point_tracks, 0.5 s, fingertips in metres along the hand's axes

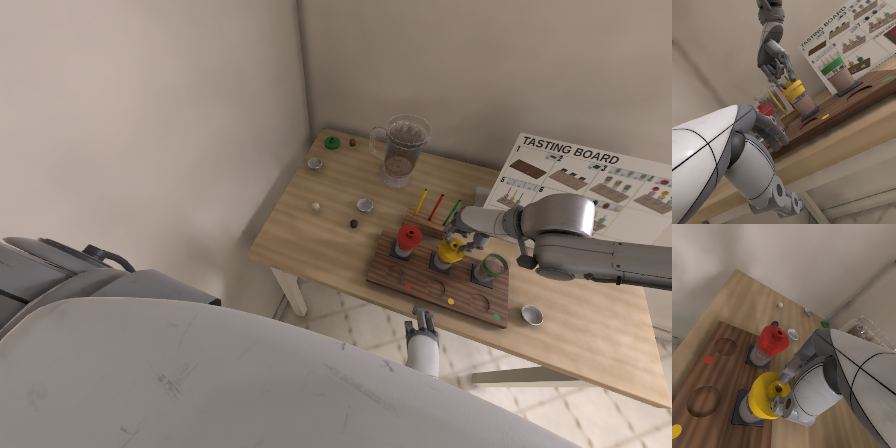R 301 50 665, 0 52 85, -76 -55 34, 9, tips 16 33 134, 17 67 135, 7 48 67, -11 46 60. L 204 266 663, 7 -5 100, -10 99 6, 69, tips 12 -8 134, 26 -93 135, 7 -93 136, -11 -43 71. Base. Head 21 58. Camera 727, 0 -52 -85
0: (476.9, 216.8, 0.562)
1: (460.3, 246.1, 0.660)
2: (449.8, 239.5, 0.670)
3 thumb: (0.016, 0.033, 0.134)
4 index: (0.017, 0.067, 0.135)
5 middle: (0.007, 0.048, 0.067)
6 ring: (-0.011, 0.046, 0.060)
10: (430.4, 356.0, 0.544)
11: (414.4, 346.6, 0.666)
12: (418.7, 312.0, 0.660)
13 thumb: (0.012, -0.008, 0.134)
14 index: (0.026, -0.093, 0.135)
15 middle: (0.007, -0.093, 0.136)
16 ring: (-0.011, -0.043, 0.071)
base: (0.000, 0.000, 0.000)
head: (0.361, 1.017)

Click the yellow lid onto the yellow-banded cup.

0: (481.8, 211.0, 0.544)
1: (466.4, 243.4, 0.639)
2: (451.0, 233.9, 0.653)
3 thumb: (0.015, 0.025, 0.134)
4 index: (0.017, 0.076, 0.136)
5 middle: (0.007, 0.047, 0.072)
6 ring: (-0.011, 0.044, 0.066)
10: (434.5, 355.0, 0.520)
11: (417.3, 345.6, 0.643)
12: (421.6, 309.7, 0.637)
15 middle: (0.007, -0.094, 0.136)
16 ring: (-0.011, -0.044, 0.071)
head: (0.359, 1.015)
